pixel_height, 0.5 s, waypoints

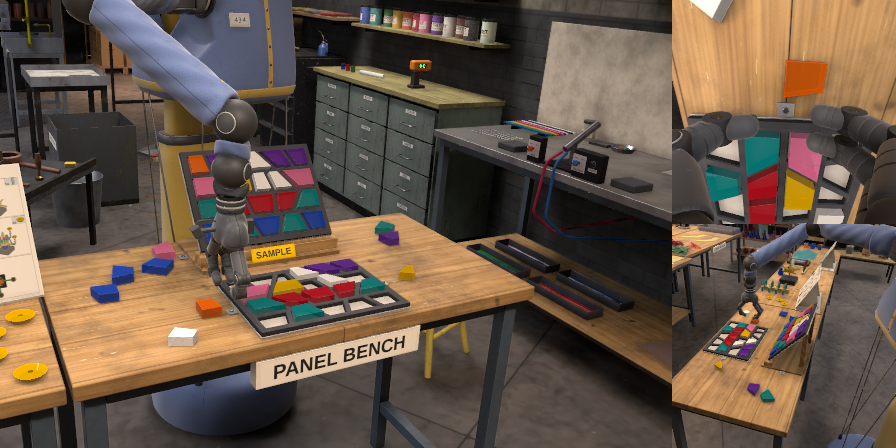R -191 634 1321, -1 100 0, -47 -1 88, 47, tips 0 -36 159, 15 34 161, -15 34 160. Base. Camera 693, 2 34 94, 100 -6 0

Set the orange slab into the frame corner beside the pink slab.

R206294046501501500499t500500500i500499500m500500500 B500500500
